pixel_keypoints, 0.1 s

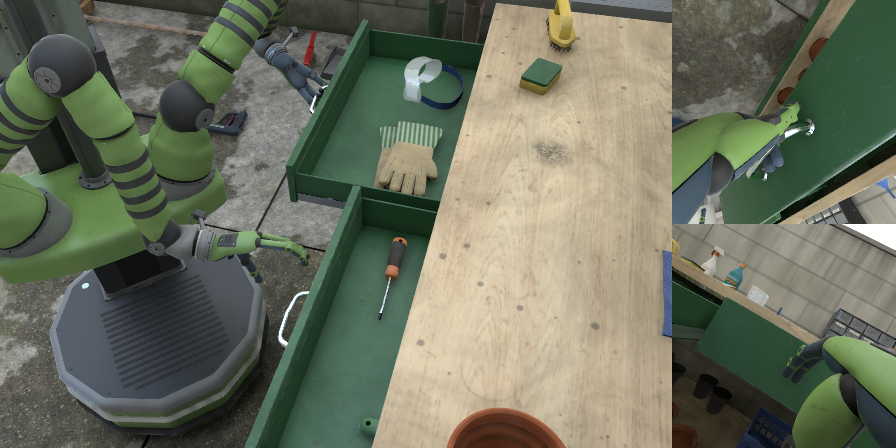R -119 95 1310, 66 53 53, 74 -36 -56, 118, tips 15 -28 141, 23 110 144, 6 110 144. L -45 -375 1600, 58 30 -75, -26 -81 -53, 0, tips 73 -112 91, 22 -79 122, 5 -84 130. Camera 1050, -4 -67 -75

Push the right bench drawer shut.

R404527511425587507468556507i500500500m500500500 L452273501476277502478288502t500500500i499502499m499501499
